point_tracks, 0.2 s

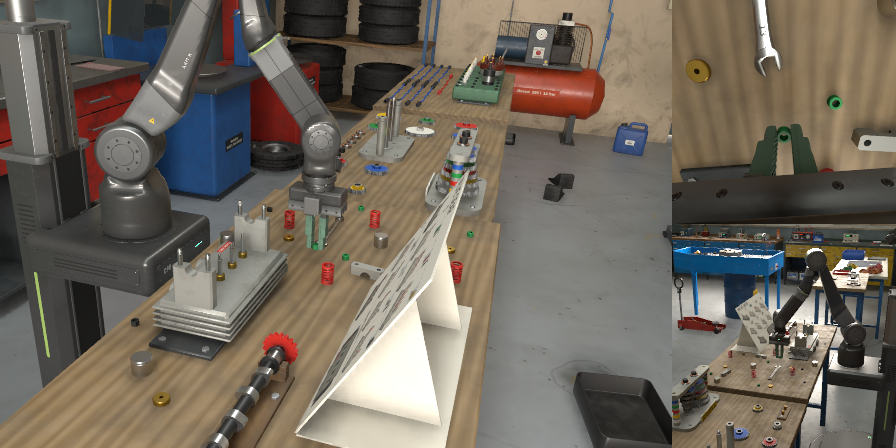R -41 38 1276, -6 92 39, 96 16 -24, 14. Base. Camera 1400, 5 -92 -40
0: (317.7, 186.6, 1.230)
1: (307.4, 239.9, 1.280)
2: (322.9, 242.7, 1.272)
base: (0.000, 0.000, 0.000)

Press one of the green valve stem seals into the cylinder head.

0: (314.6, 166.3, 1.200)
1: (307.2, 222.2, 1.249)
2: (316.6, 223.8, 1.244)
